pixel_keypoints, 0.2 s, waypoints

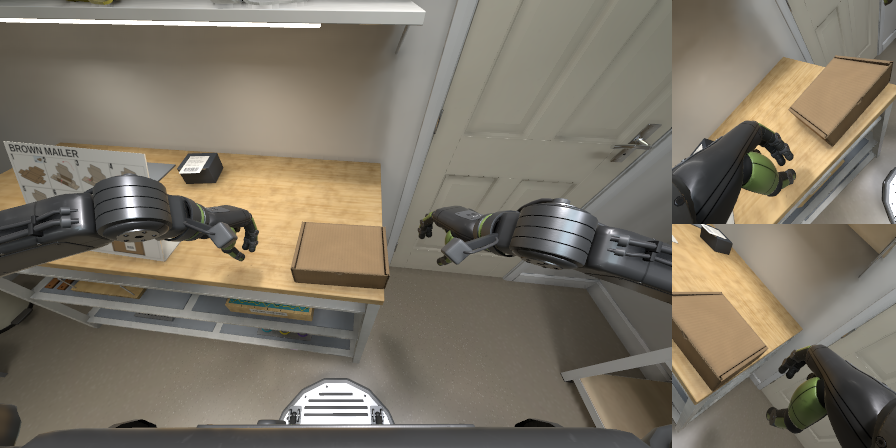R 209 48 479, -2 58 81, -25 -79 56, 52, tips 15 14 125, 24 80 125, 6 80 125, -10 40 66, -22 39 59. L -192 56 470, -2 71 71, -34 66 -67, 11, tips 15 -34 125, 23 -60 125, 6 -60 125, -10 -40 66, -22 -39 59. Base. Head 0 48. Camera 1424, 0 -67 -74

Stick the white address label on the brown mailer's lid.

R624480499607557495588511503t500500500i500500500m500500500r500500499l500500500 L390473497405546498413530498t500500500i500500500m500500500r500500500l501500501 B502505502
